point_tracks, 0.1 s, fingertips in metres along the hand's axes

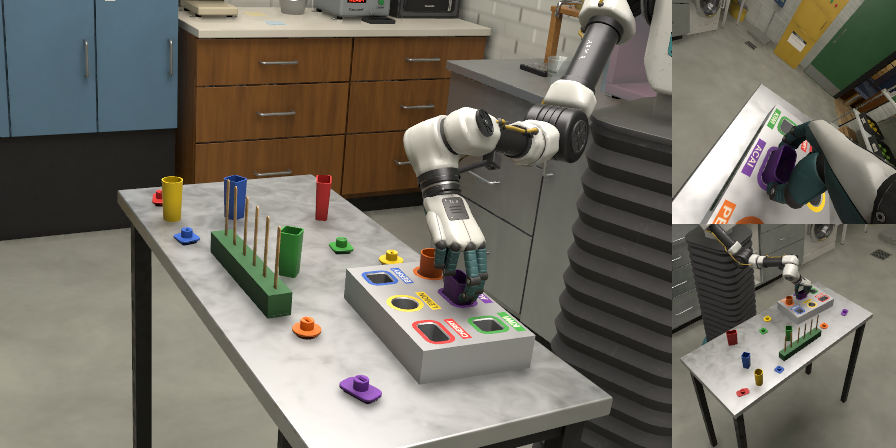R 188 93 1364, -6 93 36, 36 35 -87, 48, tips 15 14 124, 23 77 125, 7 78 125, -10 43 56, -22 42 51. Base. Camera 641, 7 -93 -36
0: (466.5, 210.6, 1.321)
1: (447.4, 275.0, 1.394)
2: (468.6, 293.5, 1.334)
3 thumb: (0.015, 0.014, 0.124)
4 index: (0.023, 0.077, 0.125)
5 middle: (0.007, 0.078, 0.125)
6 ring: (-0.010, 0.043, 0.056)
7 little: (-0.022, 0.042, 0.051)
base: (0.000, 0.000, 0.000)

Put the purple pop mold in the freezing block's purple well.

0: (466.2, 212.1, 1.322)
1: (446.3, 275.4, 1.398)
2: (469.4, 295.7, 1.333)
3 thumb: (0.016, 0.010, 0.124)
4 index: (0.023, 0.082, 0.125)
5 middle: (0.007, 0.082, 0.125)
6 ring: (-0.011, 0.042, 0.056)
7 little: (-0.021, 0.041, 0.052)
